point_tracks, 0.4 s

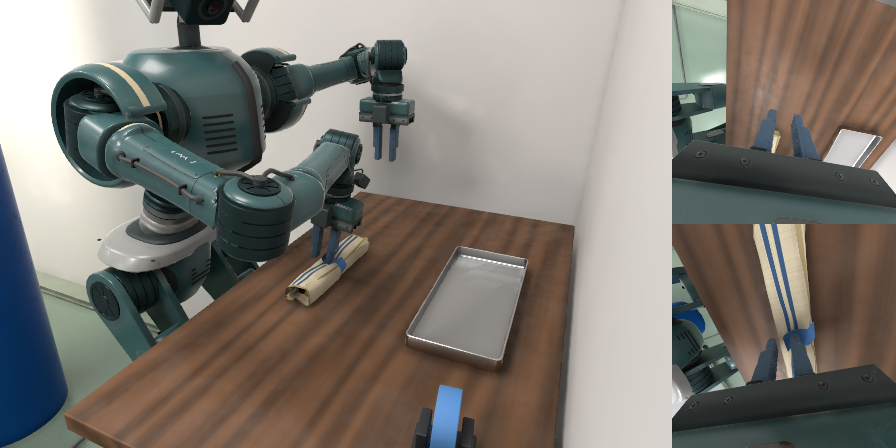R -24 56 920, -15 88 45, 89 32 -33, 19. L 110 -154 1078, 1 92 39, 90 17 -41, 23. Base. Camera 460, 0 -92 -39
0: (331.6, 195.4, 0.866)
1: (313.2, 249.0, 0.927)
2: (331.4, 256.1, 0.914)
10: (386.3, 98.5, 1.031)
11: (393.4, 154.7, 1.070)
12: (375.4, 152.6, 1.087)
base: (0.000, 0.000, 0.000)

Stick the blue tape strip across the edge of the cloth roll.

0: (325.9, 191.5, 0.869)
1: (311.4, 247.1, 0.927)
2: (329.7, 253.0, 0.913)
10: (386.2, 98.5, 1.031)
11: (393.3, 154.7, 1.069)
12: (375.3, 152.6, 1.087)
